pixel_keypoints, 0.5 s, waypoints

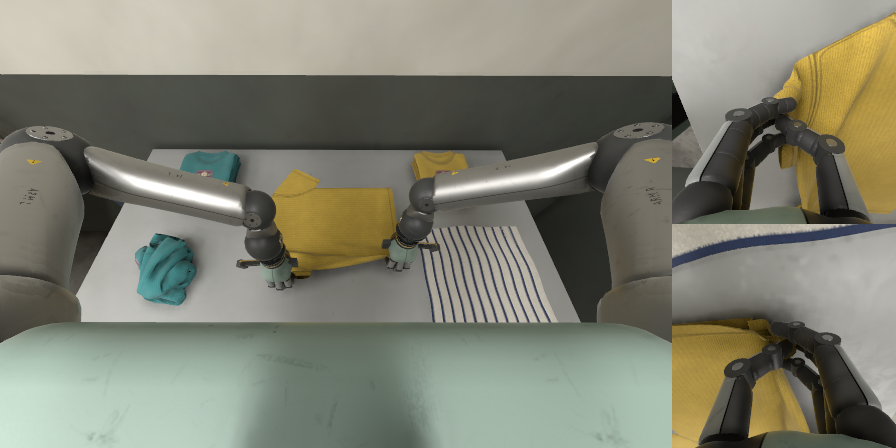R 184 113 763, 0 50 87, -3 87 -50, 0, tips 0 1 140, 23 -5 142, 0 15 149, -23 -4 142. L -150 153 708, 0 50 87, 2 -87 50, 0, tips 0 -1 140, 23 4 141, 0 -15 148, -23 3 142. Base. Head 0 60. Camera 1549, 0 -49 -87

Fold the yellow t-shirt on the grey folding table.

R566530500t500512492i500501499m500478492r500499498 L440564505t500487492i500500500m500519492r500501499 B500500500 E500499
